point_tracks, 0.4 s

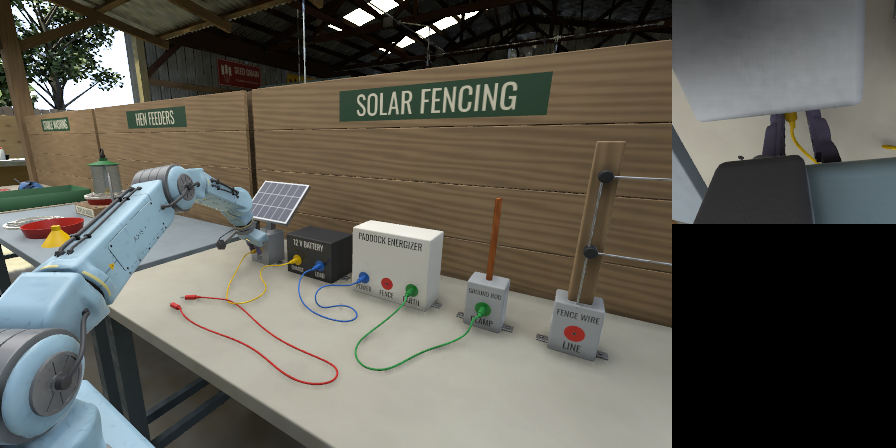R -283 84 1142, 13 77 62, 81 28 -51, 22. Base. Camera 427, 0 -97 -25
0: (241.6, 220.5, 1.067)
1: (248.2, 245.7, 1.152)
2: (256.6, 249.5, 1.131)
base: (0.000, 0.000, 0.000)

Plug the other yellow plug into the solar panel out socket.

0: (240.7, 217.2, 1.060)
1: (247.1, 242.6, 1.147)
2: (255.8, 246.2, 1.127)
